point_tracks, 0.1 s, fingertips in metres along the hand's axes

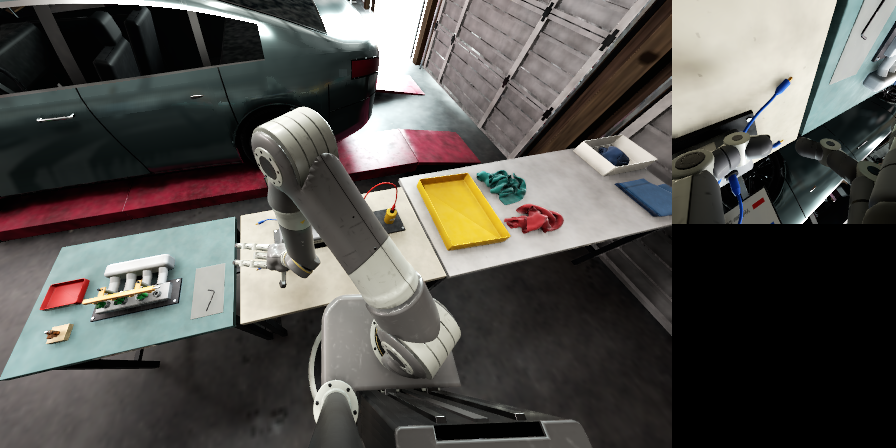R -261 125 888, -59 6 81, -80 -13 -58, 25, tips 0 -25 157, 30 124 157, 0 23 160, -30 125 157. Base. Camera 1653, 0 -54 -84
0: (281.1, 256.4, 0.791)
1: (274.6, 254.9, 0.901)
2: (263.5, 254.4, 0.875)
3 thumb: (0.000, -0.025, 0.157)
4 index: (0.030, 0.124, 0.157)
5 middle: (0.000, 0.023, 0.160)
6 ring: (-0.030, 0.125, 0.157)
base: (0.000, 0.000, 0.000)

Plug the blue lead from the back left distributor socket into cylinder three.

0: (278.1, 254.5, 0.789)
1: (273.2, 255.7, 0.900)
2: (262.1, 253.9, 0.876)
3 thumb: (0.000, -0.026, 0.157)
5 middle: (0.000, 0.024, 0.160)
